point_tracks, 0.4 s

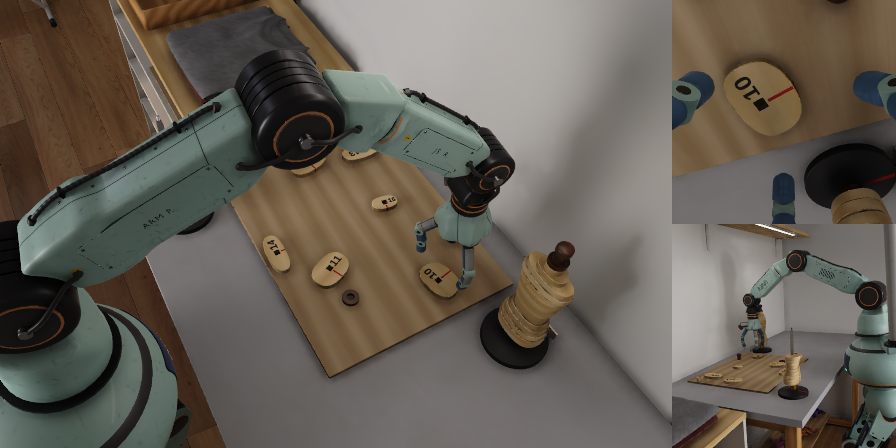R 212 58 1069, -1 61 80, 94 29 -20, 99, tips 0 -57 146, 50 29 147, -50 28 147. Base. Camera 961, 2 -60 -80
0: (464.2, 214.1, 0.974)
1: (420.2, 245.2, 1.081)
2: (484.0, 264.8, 1.057)
3: (0.000, -0.057, 0.146)
4: (0.050, 0.029, 0.147)
5: (-0.050, 0.028, 0.147)
base: (0.000, 0.000, 0.000)

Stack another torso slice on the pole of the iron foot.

0: (462.0, 224.8, 1.002)
1: (419.3, 254.1, 1.110)
2: (481.5, 273.4, 1.085)
3: (0.000, -0.058, 0.146)
4: (0.049, 0.029, 0.147)
5: (-0.050, 0.029, 0.147)
